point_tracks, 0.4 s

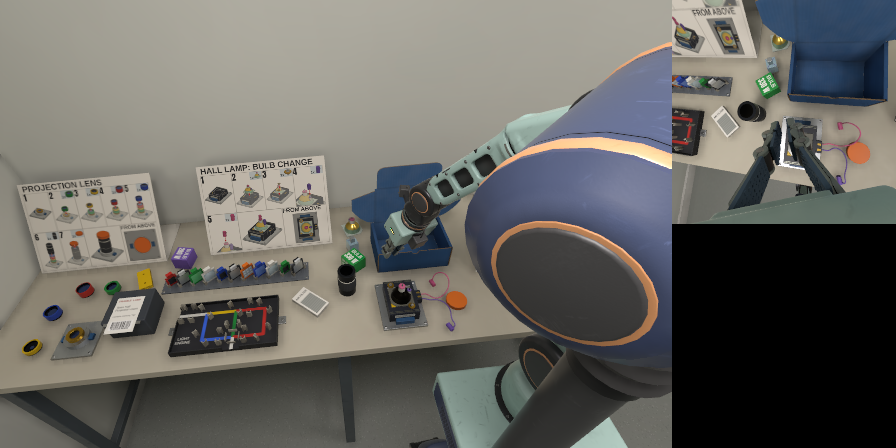R 146 69 947, -15 44 88, 91 -29 30, 12. Base. Camera 896, -5 -73 -68
0: (404.8, 229.6, 0.841)
1: (384.9, 251.0, 0.942)
2: (395.3, 247.2, 0.952)
base: (0.000, 0.000, 0.000)

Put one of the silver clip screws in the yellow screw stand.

0: (400.0, 232.6, 0.869)
1: (384.8, 258.6, 0.963)
2: (395.0, 254.8, 0.972)
